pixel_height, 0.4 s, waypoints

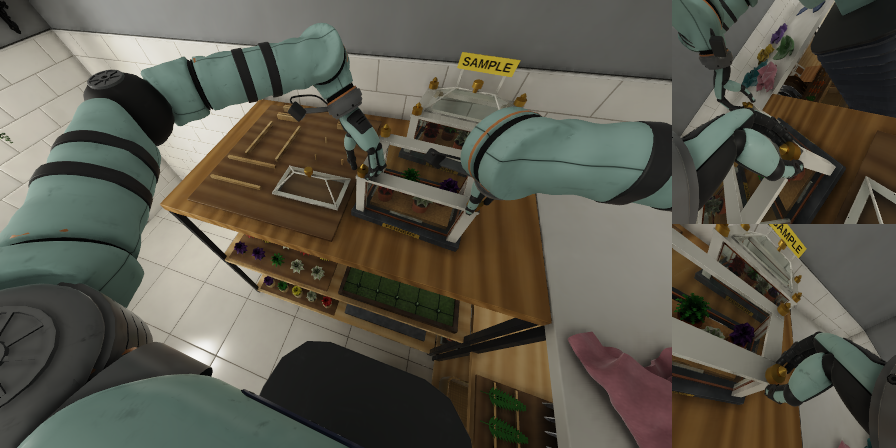R 234 343 263, 0 100 0, 75 0 66, 27, tips 12 19 104, 18 59 105, 3 59 105. L 34 343 362, 0 100 0, -76 0 65, 27, tips 13 -19 105, 20 -59 105, 5 -59 106. Base. Head 20 47. Camera 493, -5 83 55, 100 6 0

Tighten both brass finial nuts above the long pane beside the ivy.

R475202150500500500501t500500500i500500500m500500500 L362169149500500500499t501500500i500500500m500500500 B500500500 E499500
